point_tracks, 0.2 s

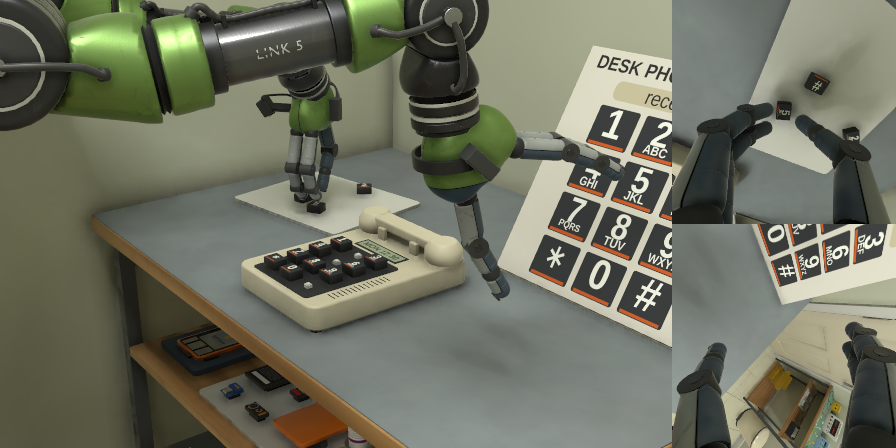R 198 1 907, 73 56 40, 65 -75 -12, 126, tips 0 -75 146, 12 74 147, -12 74 147. L -30 -56 1428, 2 94 35, 42 -33 84, 24, tips 0 21 146, 12 -20 147, -12 -20 146. Base. Camera 1339, -3 -93 -35
0: (461.1, 147.1, 0.859)
1: (496.4, 282.7, 0.915)
2: (602.6, 163.4, 0.898)
3: (0.000, -0.075, 0.146)
4: (0.012, 0.074, 0.147)
5: (-0.012, 0.074, 0.147)
10: (312.2, 104.0, 1.385)
11: (321.3, 180.2, 1.446)
12: (307.9, 189.2, 1.409)
13: (0.000, 0.021, 0.146)
14: (0.012, -0.020, 0.147)
15: (-0.012, -0.020, 0.146)
base: (0.000, 0.000, 0.000)

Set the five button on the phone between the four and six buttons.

0: (461.8, 147.2, 0.860)
1: (497.0, 282.8, 0.916)
2: (603.1, 163.6, 0.898)
10: (312.7, 107.4, 1.386)
11: (321.7, 183.4, 1.447)
12: (308.4, 192.4, 1.410)
14: (0.012, -0.020, 0.146)
15: (-0.012, -0.020, 0.147)
